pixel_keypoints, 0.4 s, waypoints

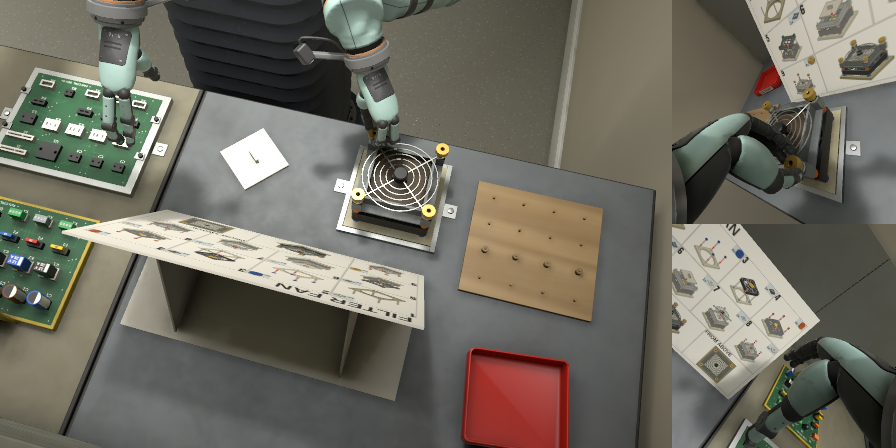R -250 -150 814, 0 39 92, -25 89 -38, 81, tips 13 -10 103, 18 89 104, 3 90 105. L 59 -138 963, -2 39 92, -54 -78 32, 14, tips 12 -24 104, 20 -50 105, 5 -51 105. Base. Camera 933, 0 -39 -92

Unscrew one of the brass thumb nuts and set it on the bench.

R274232500319276500290372500 L541292500535345502539379498t500500500i500496500m500497500 B500500500
